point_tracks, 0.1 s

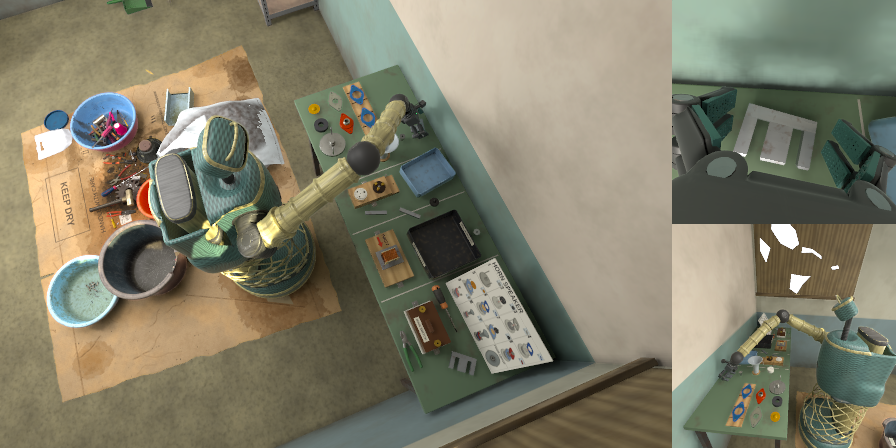R 409 -474 1841, 60 19 78, 12 94 -32, 112. Base. Camera 1648, -3 -31 -95
0: (409.2, 113.8, 1.747)
1: (417.8, 112.4, 1.862)
2: (423.0, 136.0, 1.820)
base: (0.000, 0.000, 0.000)

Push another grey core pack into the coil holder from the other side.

0: (408.9, 115.1, 1.757)
1: (417.5, 113.6, 1.871)
2: (422.7, 137.2, 1.829)
